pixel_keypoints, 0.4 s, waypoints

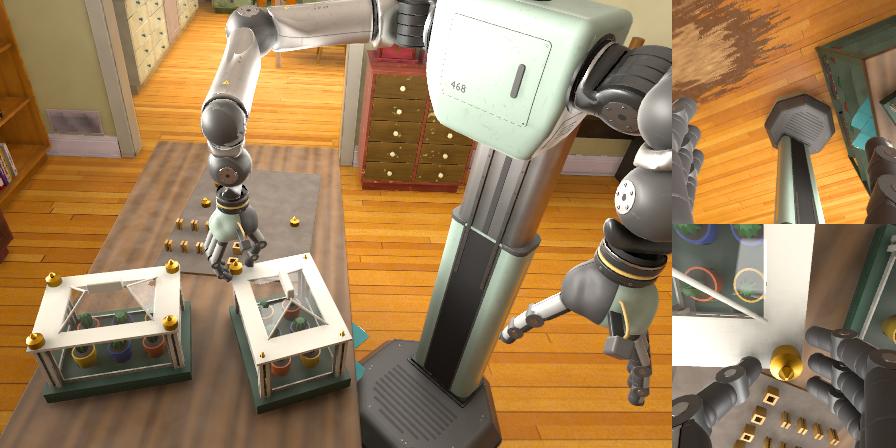R -203 81 979, -8 79 61, -88 23 -42, 36, tips 0 -27 145, 23 25 147, 0 27 147, -23 25 147. L 290 161 588, -6 79 62, -91 -30 29, 126, tips 0 76 145, 23 -74 147, 0 -74 147, -23 -74 147. Base. Camera 847, 6 -79 -61

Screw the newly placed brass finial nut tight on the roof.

R395485499404543507395567490t500500500i500500500m500499500r500500500 L773592500 B500500500
